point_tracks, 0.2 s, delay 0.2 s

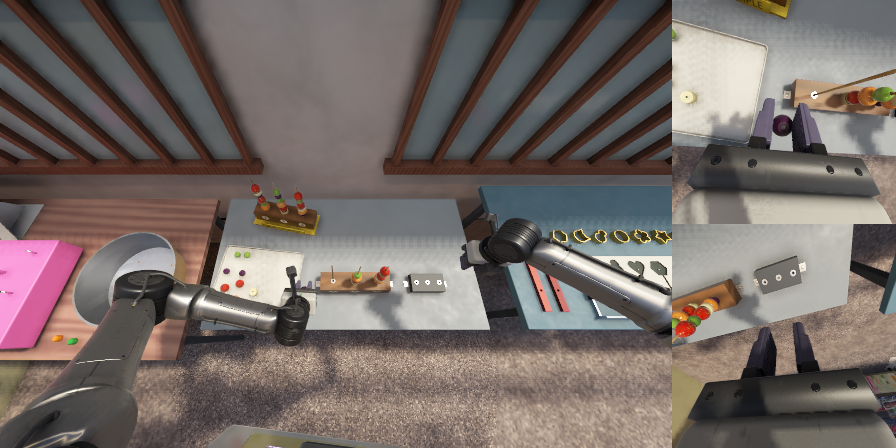R 381 110 637, 0 43 90, 99 9 -4, 24. L -101 201 711, 3 -23 97, 100 5 -2, 25. Base. Head 6 64. Camera 940, 0 -43 -90
0: (497.0, 247.8, 0.529)
1: (461.6, 261.2, 0.638)
2: (477.5, 262.7, 0.636)
10: (295.3, 309.6, 0.595)
11: (310.1, 287.1, 0.711)
12: (296.1, 286.4, 0.712)
base: (0.000, 0.000, 0.000)
head: (0.101, 1.122)

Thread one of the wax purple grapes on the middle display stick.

0: (497.0, 247.8, 0.529)
1: (461.5, 261.1, 0.638)
2: (477.4, 262.6, 0.636)
10: (326.1, 304.7, 0.553)
11: (336.2, 281.9, 0.669)
12: (322.8, 280.9, 0.670)
head: (0.102, 1.122)
